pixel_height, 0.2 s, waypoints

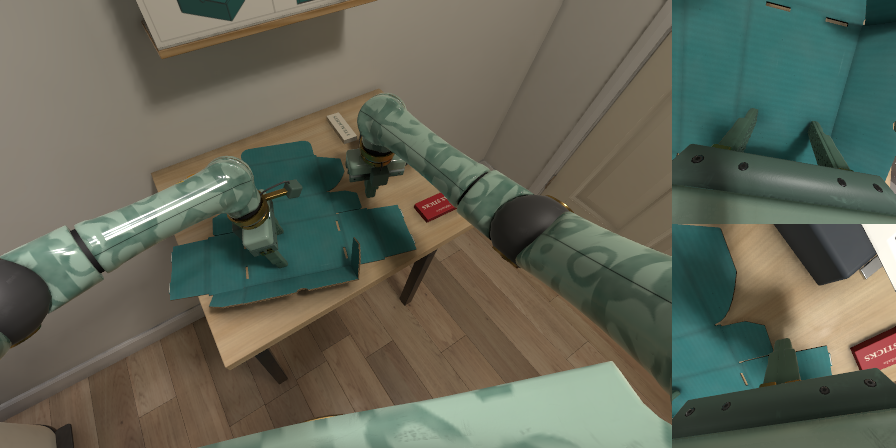R 77 559 478, -1 100 8, 98 -1 18, 0. L -118 579 346, 23 97 5, 20 0 -98, 69. Base. Head -10 55. Camera 596, 0 82 57, 100 0 0

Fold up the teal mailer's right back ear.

R369192029501500500500 L279250000500501501501 B500500500 E500500
